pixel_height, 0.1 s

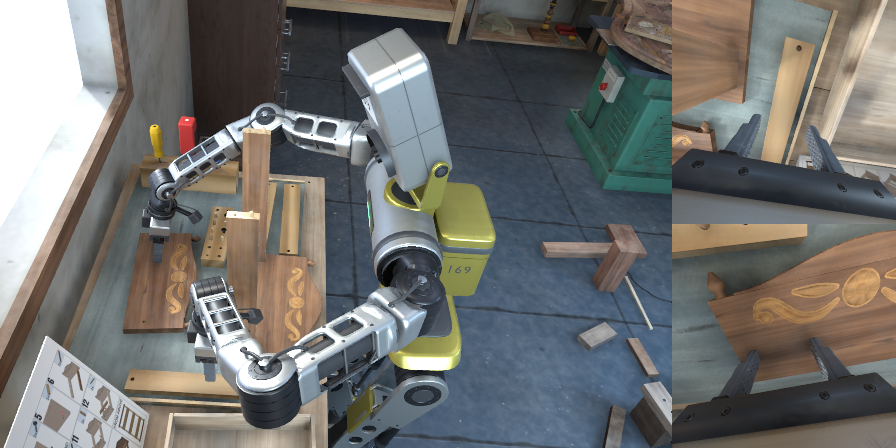R -338 1126 1109, -14 99 -2, 13 0 -99, 70. L -139 1057 724, 0 100 1, 0 1 -100, 62. Base. Camera 1166, 7 67 74, 99 -11 0

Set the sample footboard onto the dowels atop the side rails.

R159249032499499499506 L211360109500499500514 B500500500
